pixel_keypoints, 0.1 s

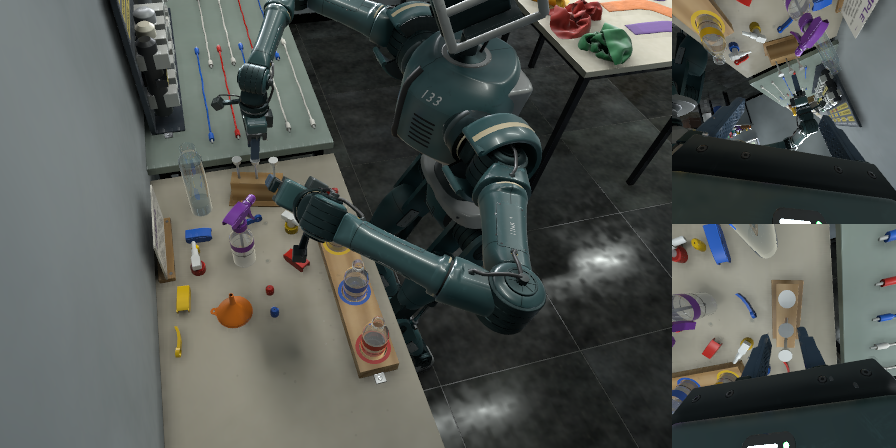R -212 -193 1307, -13 65 75, -26 -75 60, 38. L -76 -59 982, -27 -24 93, -84 -42 -35, 104. Base. Camera 1087, 4 -63 -78

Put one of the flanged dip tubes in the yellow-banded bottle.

R415329500417397501414375501 L474472500
